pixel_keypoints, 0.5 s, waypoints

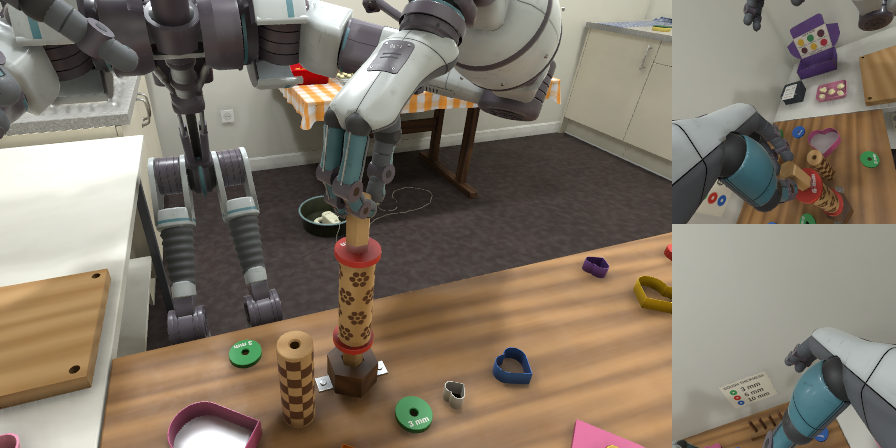R -199 -113 311, 76 60 25, -11 50 -86, 119, tips 21 -14 152, 30 130 154, 6 130 155. L 33 -32 471, -1 85 53, 61 -42 68, 20, tips 23 -37 153, 34 -83 155, 9 -72 151. Camera 539, 1 -84 -54

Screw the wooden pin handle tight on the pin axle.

R103111500 L530192471542362497505389451t499514500i500489500m500480503
